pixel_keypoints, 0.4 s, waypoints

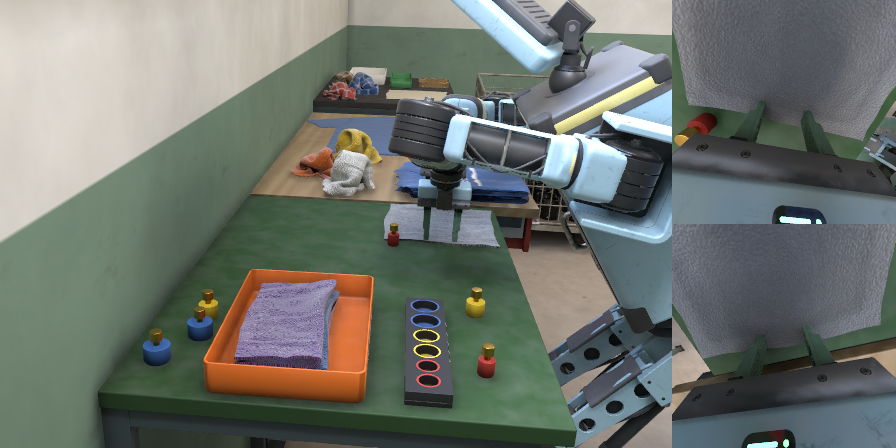R 261 -50 1688, -4 96 26, -99 -8 12, 51. L 230 25 1482, -2 92 39, 99 7 -12, 51. Base. Camera 530, 2 -94 -33

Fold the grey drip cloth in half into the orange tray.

R607402501615473501589471501 L607441501620519500585516501 B500500500
